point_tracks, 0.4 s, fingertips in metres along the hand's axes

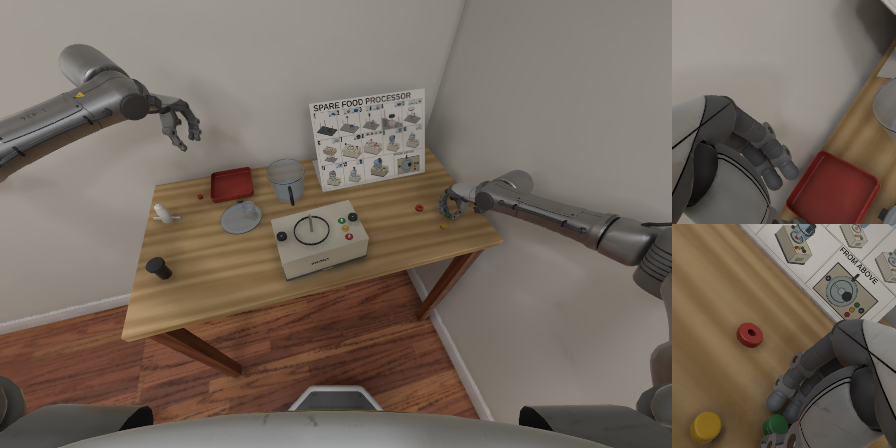R 386 -38 882, 0 61 79, -51 -68 52, 18, tips 16 33 135, 26 67 136, 6 66 136, -10 44 71. L -395 -223 688, 0 62 79, -20 77 -61, 33, tips 15 -26 134, 25 -75 135, 7 -75 135, -11 -44 72. Base. Head 0 52. Camera 686, 0 -62 -79
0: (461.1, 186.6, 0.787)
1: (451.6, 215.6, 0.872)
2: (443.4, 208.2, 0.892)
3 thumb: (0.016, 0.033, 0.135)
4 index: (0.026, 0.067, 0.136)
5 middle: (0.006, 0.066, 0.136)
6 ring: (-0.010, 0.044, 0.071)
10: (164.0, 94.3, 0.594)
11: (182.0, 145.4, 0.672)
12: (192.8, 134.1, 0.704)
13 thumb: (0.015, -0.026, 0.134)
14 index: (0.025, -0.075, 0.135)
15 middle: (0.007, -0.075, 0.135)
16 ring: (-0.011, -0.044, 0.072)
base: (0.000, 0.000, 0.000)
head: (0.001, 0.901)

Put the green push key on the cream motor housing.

0: (461.0, 186.9, 0.788)
1: (449.5, 214.0, 0.878)
2: (445.2, 210.1, 0.888)
3 thumb: (0.017, 0.037, 0.134)
4 index: (0.026, 0.058, 0.136)
5 middle: (0.007, 0.064, 0.135)
10: (164.1, 94.3, 0.594)
11: (182.1, 145.4, 0.673)
12: (192.8, 134.1, 0.705)
13 thumb: (0.014, -0.026, 0.134)
14 index: (0.026, -0.074, 0.135)
15 middle: (0.006, -0.075, 0.135)
